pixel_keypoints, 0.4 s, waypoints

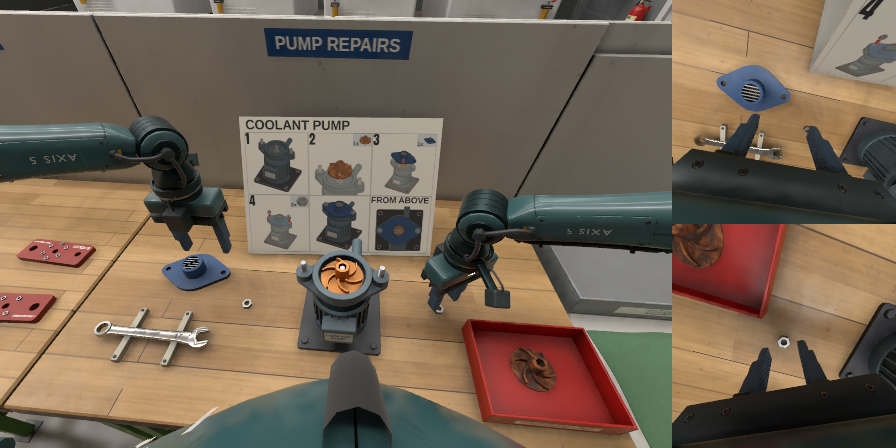R 203 139 547, 0 72 70, -91 30 -30, 37. L -244 38 548, 1 72 69, 100 6 -7, 66. Base. Head 3 45. Camera 531, 0 -71 -70

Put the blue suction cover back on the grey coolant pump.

R625549500 L323468583368538572328534571 E500500
